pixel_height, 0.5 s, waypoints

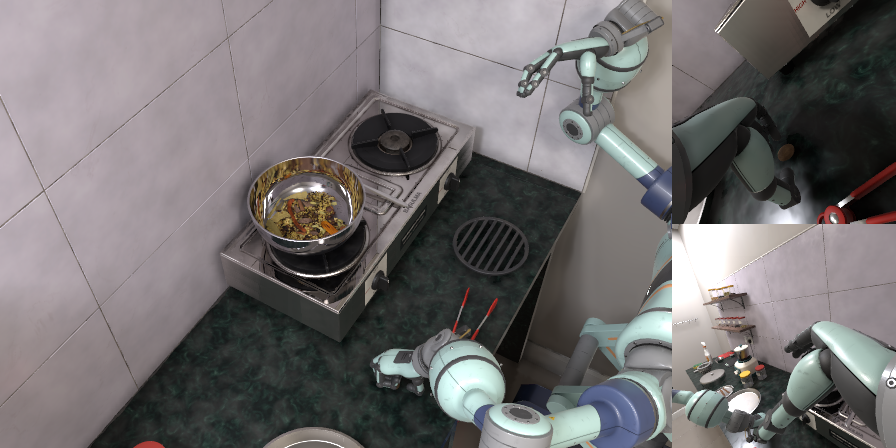R 368 847 1031, -31 61 -73, -94 -31 14, 96, tips 15 -12 123, 21 106 124, 4 106 125, -13 107 122. L 82 1374 760, -5 99 -11, 89 -1 -45, 27, tips 16 -18 107, 16 -76 108, 6 -44 74, -10 -41 66. Camera 1382, -2 75 66, 100 3 0

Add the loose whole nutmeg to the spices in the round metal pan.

R557099535500500500500 L393390000t500500500i500500500m500500499r500500500
